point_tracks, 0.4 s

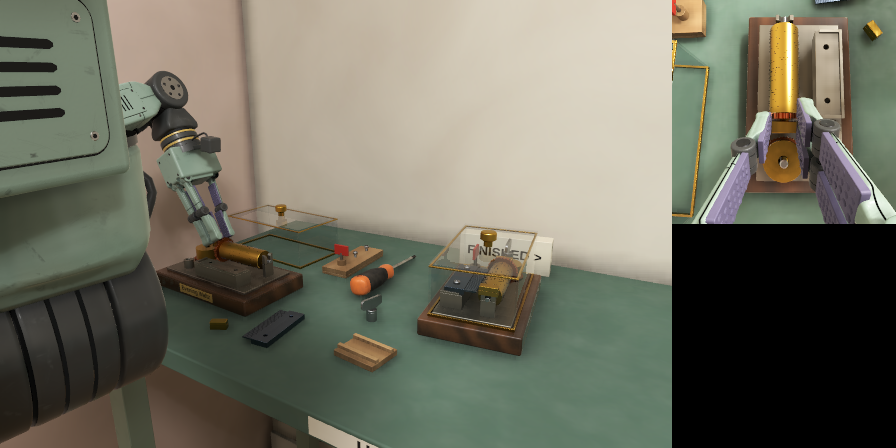R -200 10 834, 40 92 -3, -60 24 -76, 22. Base. Camera 1143, -3 -96 -28
0: (188.9, 164.1, 0.837)
1: (226.4, 225.9, 0.850)
2: (206.9, 232.2, 0.818)
base: (0.000, 0.000, 0.000)

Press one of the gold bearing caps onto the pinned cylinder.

0: (190.9, 170.9, 0.839)
1: (223.2, 234.2, 0.843)
2: (213.9, 237.2, 0.828)
